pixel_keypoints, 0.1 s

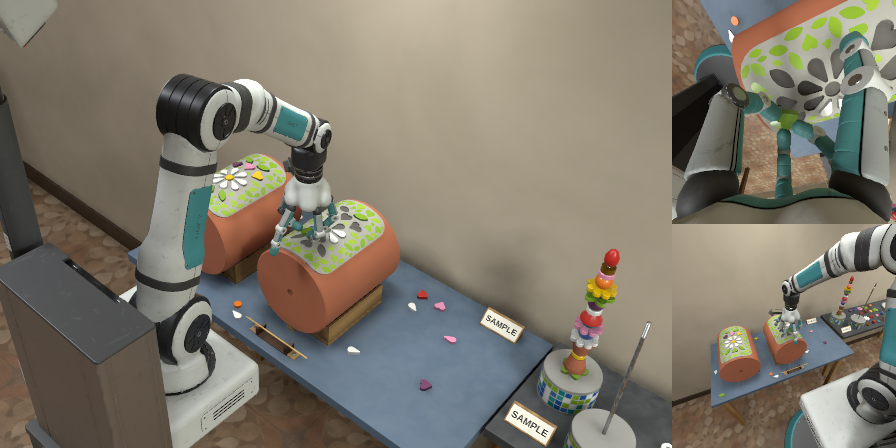R -65 19 1663, -5 79 61, 89 31 -33, 21, tips 0 -18 133, 91 -30 145, 11 15 133, -11 15 133, -90 -29 144. Base. Camera 1298, 4 -79 -61

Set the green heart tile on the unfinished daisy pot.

R471445500465509499475514501t500504497i499500501m497497498r502497498l500500500 B500500500
